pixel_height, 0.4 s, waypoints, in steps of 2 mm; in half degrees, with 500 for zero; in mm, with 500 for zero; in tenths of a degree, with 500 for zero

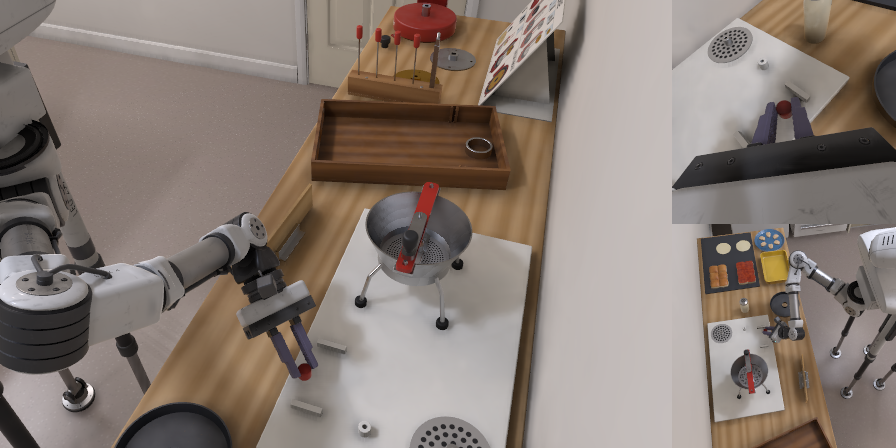R -48 789 512, 44 59 -68, -84 0 -55, 21. Base. Camera 1671, 0 69 73, 100 0 0

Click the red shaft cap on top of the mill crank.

R344283497500466500480 B500500500
